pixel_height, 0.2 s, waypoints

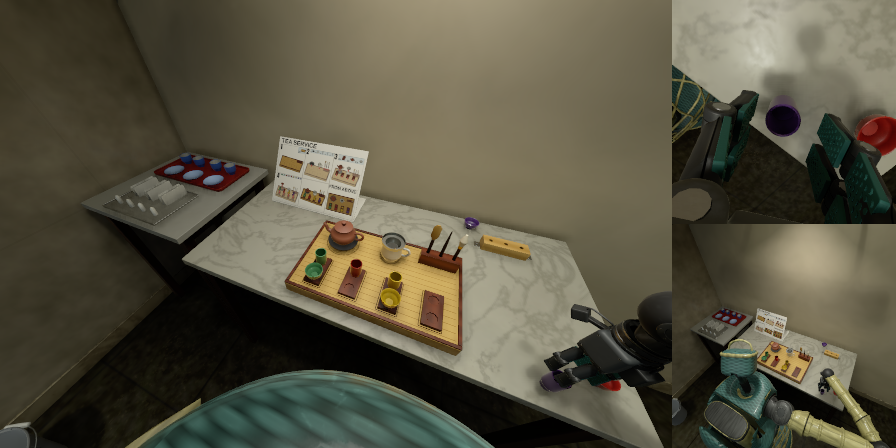R 508 554 144, 0 100 0, 100 0 4, 56. Base. Camera 654, 0 67 74, 100 0 0

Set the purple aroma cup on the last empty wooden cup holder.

R571372092 B500500500
